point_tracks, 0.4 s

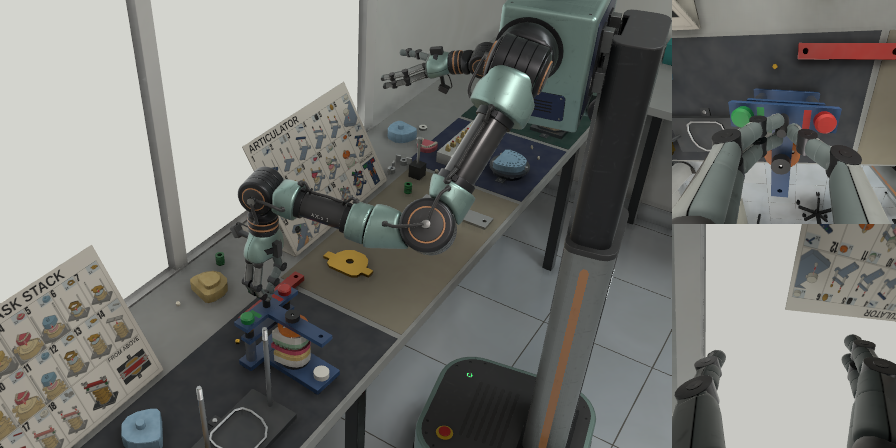R 157 -408 2049, -90 -2 44, -35 65 -68, 126, tips 0 -75 146, 12 74 147, -12 74 147. L -140 134 1592, -1 84 55, 63 -42 65, 2, tips 0 11 145, 12 -8 146, -12 -8 146. Base. Camera 2019, 0 -81 -59
0: (439.7, 62.6, 1.995)
1: (403.8, 51.6, 2.098)
2: (386.9, 80.5, 1.999)
3: (0.000, -0.075, 0.146)
4: (0.012, 0.074, 0.147)
5: (-0.012, 0.074, 0.147)
10: (263.1, 240.1, 1.527)
11: (269.2, 286.7, 1.600)
12: (261.7, 291.8, 1.585)
13: (0.000, 0.011, 0.145)
14: (0.012, -0.008, 0.146)
15: (-0.012, -0.008, 0.146)
base: (0.000, 0.000, 0.000)

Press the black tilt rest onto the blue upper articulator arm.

0: (439.9, 62.6, 1.996)
1: (404.0, 51.6, 2.098)
2: (387.1, 80.4, 2.000)
10: (263.7, 244.0, 1.533)
11: (269.4, 290.3, 1.605)
12: (262.6, 295.0, 1.592)
13: (0.000, 0.001, 0.141)
14: (0.012, 0.001, 0.143)
15: (-0.012, 0.000, 0.143)
